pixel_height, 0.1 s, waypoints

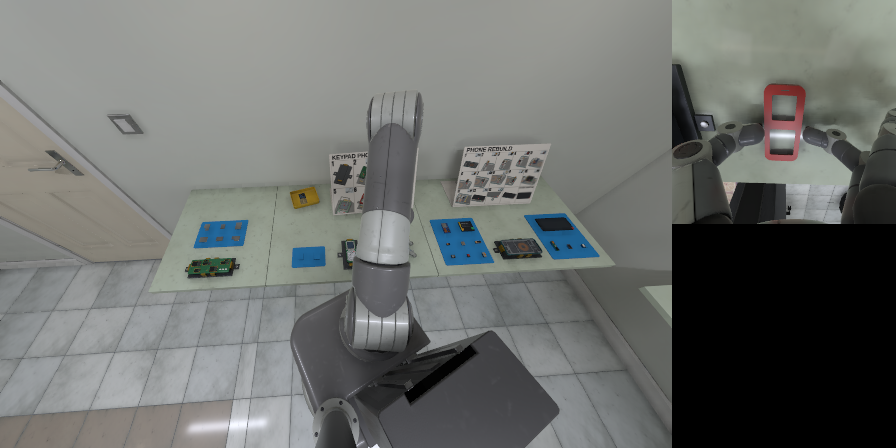R 220 902 480, 0 100 0, 100 0 5, 45, tips 0 -35 159, 30 124 158, 0 33 160, -30 124 157. Base. Head -28 55. Camera 916, 0 82 57, 100 0 0

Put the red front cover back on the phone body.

R383251010500499500501t500500500i500501500m500500500r500501499 B501500499 E502501
